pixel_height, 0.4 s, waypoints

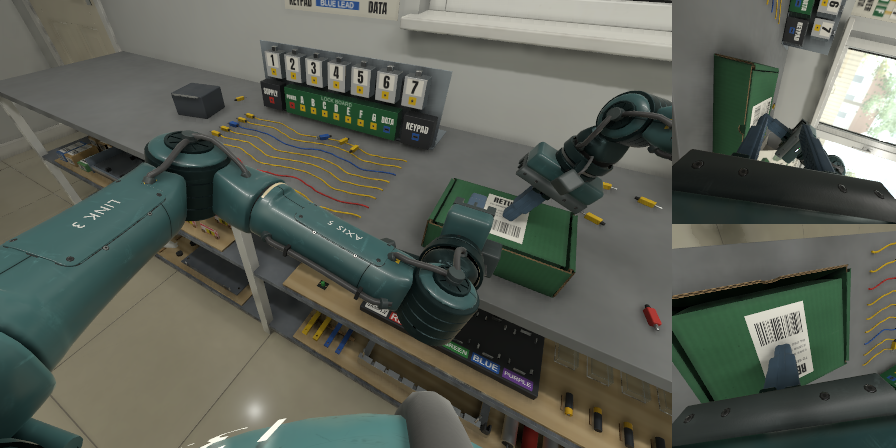R 319 364 425, -32 93 21, -81 -38 45, 0. L 200 301 342, 50 21 84, 10 -98 18, 45. Base. Head 15 43. Camera 448, 0 68 73, 100 0 0

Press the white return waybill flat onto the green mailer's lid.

R510220090500500500500 L471216146500499501500 B500500500
